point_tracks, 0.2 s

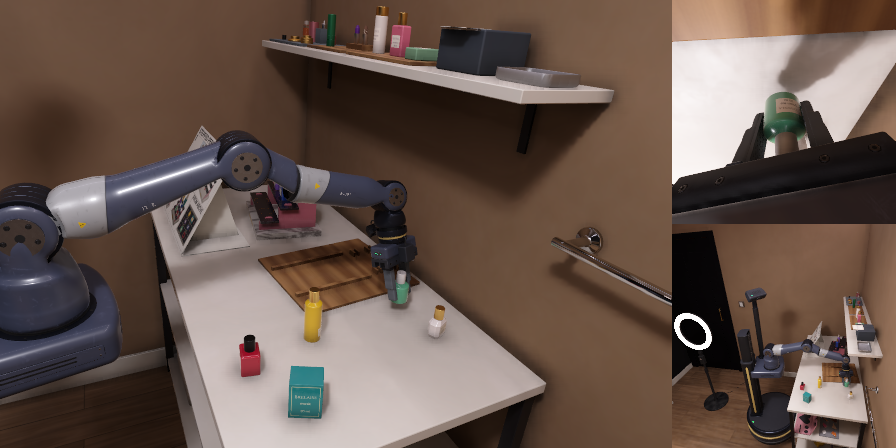R 146 155 1061, 15 97 19, 69 -24 68, 41. Base. Camera 605, 7 -92 -40
0: (391.9, 240.1, 1.039)
1: (390.4, 294.8, 1.041)
2: (406.2, 286.0, 1.082)
base: (0.000, 0.000, 0.000)

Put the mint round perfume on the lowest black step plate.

0: (392.2, 238.1, 1.038)
1: (392.0, 292.2, 1.043)
2: (405.3, 284.8, 1.078)
